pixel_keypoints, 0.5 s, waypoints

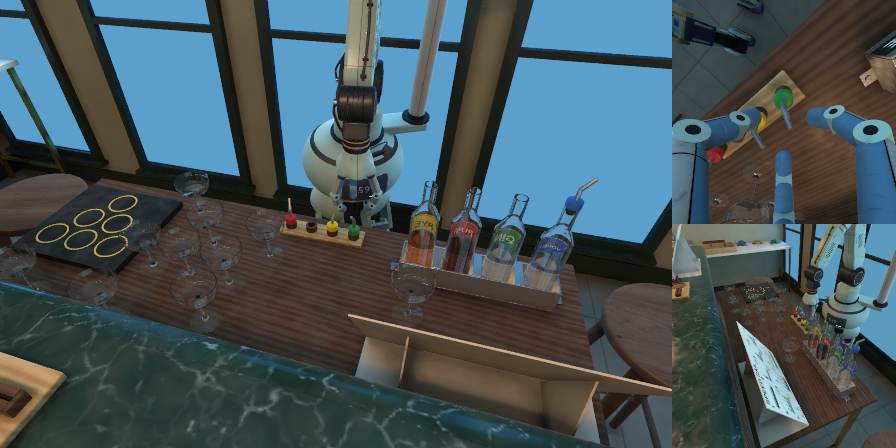R 46 -53 979, 1 77 64, 6 64 -77, 50, tips 0 -33 146, 28 16 146, -29 17 146. Base. Camera 714, -1 -76 -64

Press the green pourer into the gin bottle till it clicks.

R519411513516463507519484517t500506499i492495498m509495498 B500500500
